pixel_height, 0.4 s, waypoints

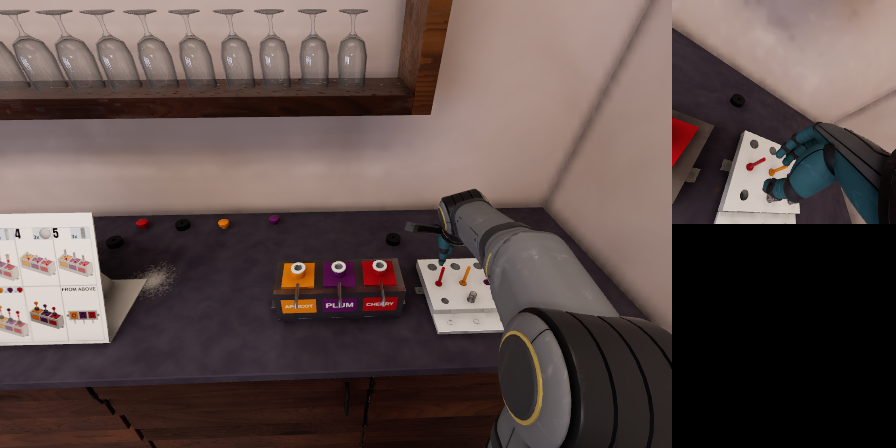R 237 478 487, 1 100 -1, 44 0 90, 29, tips 12 19 105, 18 60 106, 3 60 106. Base. Camera 662, 0 63 78, 100 0 0

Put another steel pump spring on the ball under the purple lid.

R473273121501503501501t500500500i500500500m500500500 B500500500
